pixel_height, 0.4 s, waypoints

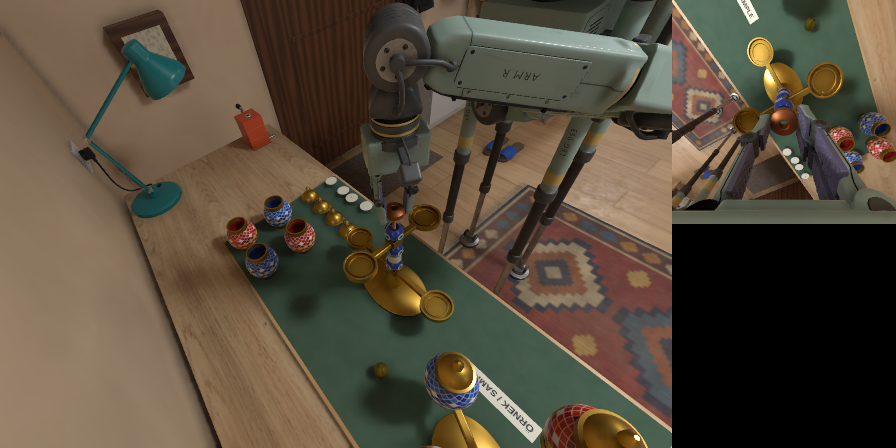R 45 379 361, 0 100 0, -99 0 -13, 33. Base. Camera 664, -11 75 65, 99 14 0

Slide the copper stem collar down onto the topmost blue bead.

R394211269500500500494 B500500500
